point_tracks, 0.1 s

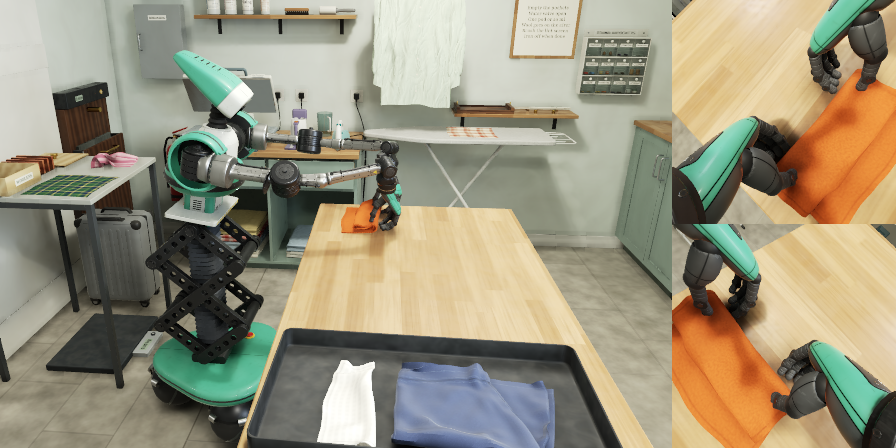R 144 -9 1946, -54 74 40, 83 37 42, 27, tips 15 26 124, 21 68 126, 4 68 125, -13 67 122, -27 70 109. L 163 -65 2094, -55 77 33, -74 -63 23, 28, tips 15 -25 124, 21 -68 125, 4 -68 125, -12 -68 122, -28 -70 109. Base. Camera 879, 0 -93 -37
0: (396.5, 194.1, 1.898)
1: (371.0, 217.9, 1.936)
2: (381.7, 222.9, 1.956)
3: (0.015, 0.026, 0.124)
4: (0.021, 0.068, 0.126)
5: (0.004, 0.068, 0.125)
6: (-0.013, 0.067, 0.122)
7: (-0.027, 0.070, 0.109)
10: (397.4, 180.3, 2.055)
11: (373.7, 201.7, 2.100)
12: (383.4, 209.7, 2.088)
13: (0.015, -0.025, 0.124)
14: (0.021, -0.068, 0.125)
15: (0.004, -0.068, 0.125)
16: (-0.012, -0.068, 0.122)
17: (-0.028, -0.070, 0.109)
base: (0.000, 0.000, 0.000)

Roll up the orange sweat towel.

0: (395.7, 194.6, 1.897)
1: (371.2, 218.8, 1.938)
2: (380.0, 222.9, 1.954)
3: (0.015, 0.030, 0.124)
4: (0.021, 0.062, 0.126)
5: (0.004, 0.063, 0.125)
6: (-0.013, 0.061, 0.122)
7: (-0.027, 0.065, 0.109)
10: (396.6, 180.5, 2.057)
11: (373.8, 202.6, 2.101)
12: (381.9, 209.2, 2.092)
13: (0.015, -0.029, 0.124)
14: (0.021, -0.063, 0.125)
15: (0.004, -0.063, 0.125)
16: (-0.012, -0.063, 0.122)
17: (-0.027, -0.065, 0.109)
